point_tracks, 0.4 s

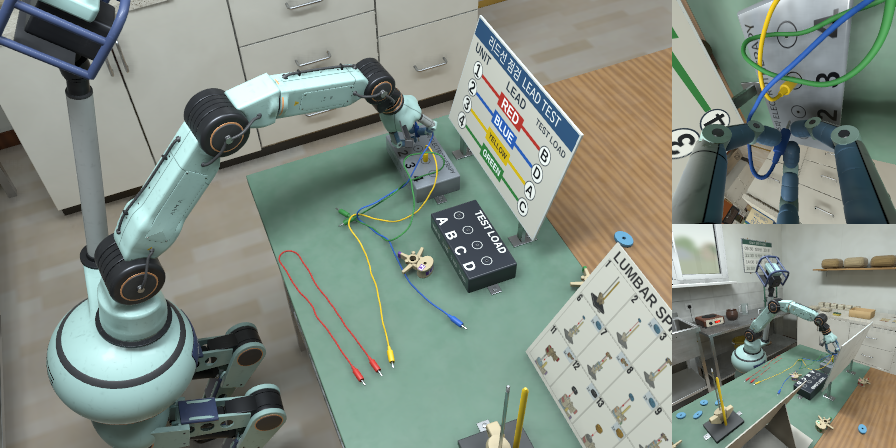R 192 -212 1805, 46 34 82, -86 -7 51, 12, tips 0 -12 131, 15 8 142, -4 11 130. Base. Camera 1322, -10 -66 -74
0: (396.5, 109.0, 1.707)
1: (422.9, 132.5, 1.797)
2: (410.7, 132.3, 1.813)
3: (0.000, -0.012, 0.131)
4: (0.015, 0.008, 0.142)
5: (-0.004, 0.011, 0.130)
base: (0.000, 0.000, 0.000)

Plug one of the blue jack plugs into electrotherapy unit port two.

0: (397.2, 109.1, 1.709)
1: (420.7, 132.9, 1.803)
2: (412.9, 132.5, 1.813)
3: (0.000, -0.003, 0.124)
4: (0.014, 0.008, 0.142)
5: (0.000, -0.003, 0.122)
